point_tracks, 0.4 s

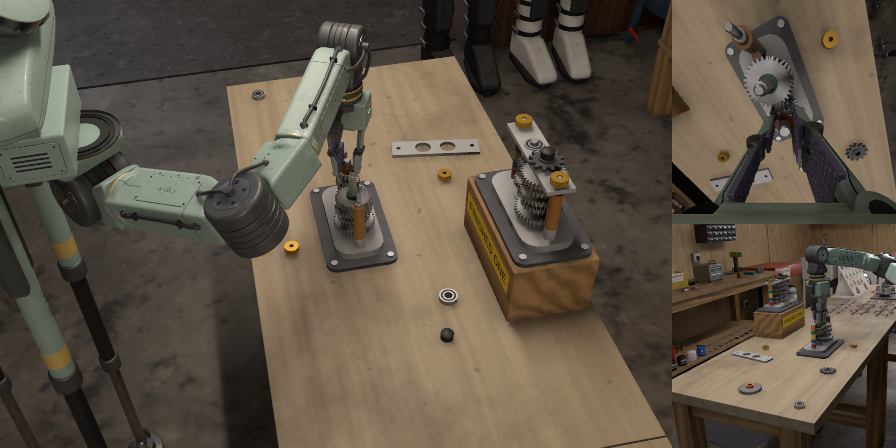R 21 -112 1483, 5 74 68, -97 -14 22, 22. Base. Camera 1054, -4 -74 -68
0: (344.1, 107.4, 1.402)
1: (357.7, 163.2, 1.479)
2: (335.6, 160.4, 1.488)
base: (0.000, 0.000, 0.000)

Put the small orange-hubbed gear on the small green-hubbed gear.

0: (344.1, 107.9, 1.403)
1: (361.8, 164.2, 1.478)
2: (331.6, 160.4, 1.490)
